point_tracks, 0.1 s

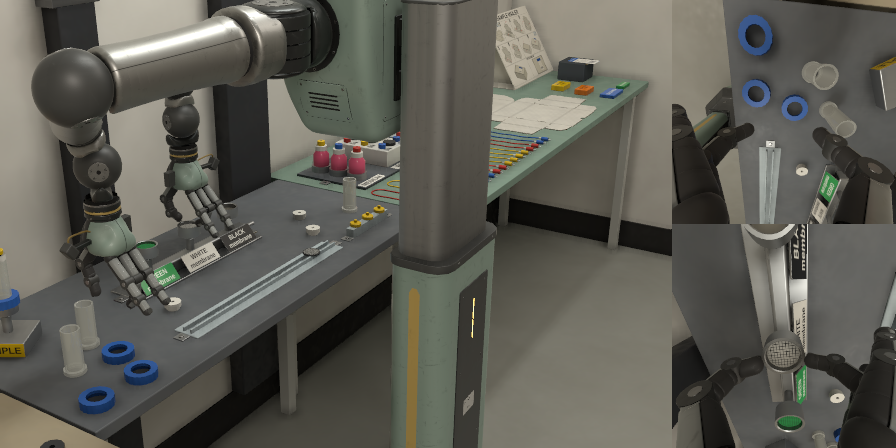R -321 -1 1901, 1 93 37, 84 20 -51, 42, tips 0 -31 129, 23 98 133, 0 29 131, -23 94 136. L -381 122 1489, 1 93 37, -84 -19 50, 66, tips 0 42 141, 23 -103 129, 0 -41 142, -23 -100 131. Base. Camera 806, -1 -93 -38
0: (184.0, 170.0, 1.857)
1: (177.4, 219.6, 1.917)
2: (198.6, 225.1, 1.885)
3: (0.000, -0.031, 0.129)
4: (0.023, 0.098, 0.133)
5: (0.000, 0.029, 0.131)
6: (-0.023, 0.094, 0.136)
10: (104.3, 229.8, 1.444)
11: (94.3, 288.8, 1.511)
12: (130.1, 300.7, 1.468)
13: (0.000, 0.042, 0.141)
14: (0.023, -0.103, 0.129)
15: (0.000, -0.041, 0.142)
16: (-0.023, -0.100, 0.131)
base: (0.000, 0.000, 0.000)

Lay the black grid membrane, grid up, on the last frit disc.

0: (183.8, 169.7, 1.857)
1: (177.1, 219.2, 1.917)
2: (198.7, 224.9, 1.885)
4: (0.023, 0.102, 0.130)
6: (-0.023, 0.099, 0.132)
10: (104.2, 229.8, 1.444)
11: (94.1, 288.8, 1.511)
12: (130.1, 300.8, 1.468)
13: (0.000, 0.043, 0.141)
14: (0.023, -0.102, 0.129)
16: (-0.023, -0.104, 0.128)
